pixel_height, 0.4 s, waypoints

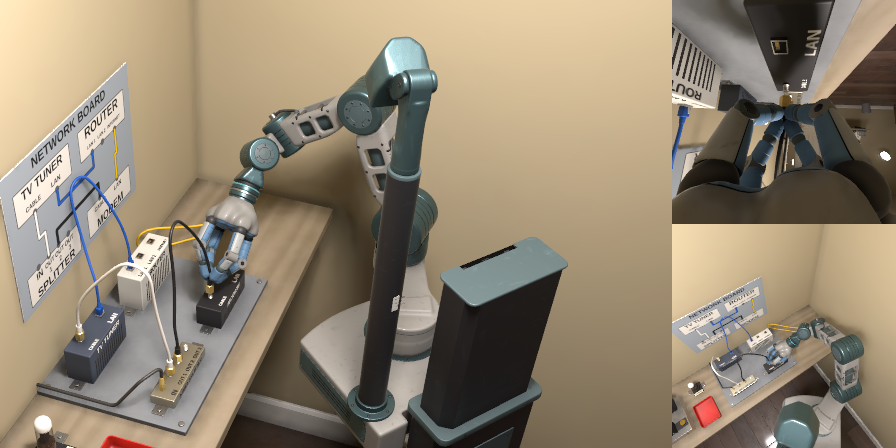R -164 1190 1372, -30 65 -70, 52 -50 -69, 7, tips 0 -14 158, 14 0 157, 0 12 156, -13 0 156. Base. Camera 1312, 4 61 79, 100 -7 0

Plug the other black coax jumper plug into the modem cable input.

R211272119504500498493i500500500m500486492r514500492 B500500500
